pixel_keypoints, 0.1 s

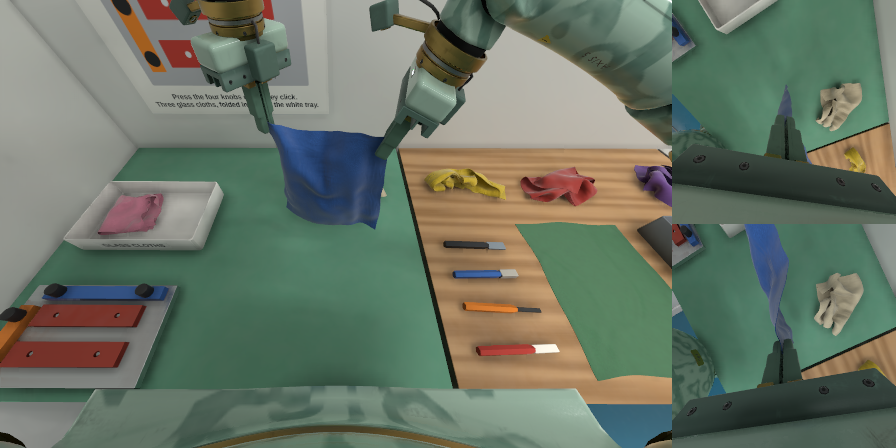R 77 -119 354, -34 47 81, 25 -79 56, 2. L -118 -168 373, 0 58 82, 64 -63 44, 2. Base. Head 0 55. Camera 1290, 0 -57 -82

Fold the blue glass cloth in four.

R602270499546393495549379503 L402208498434342502421352495 B500500500 E499500
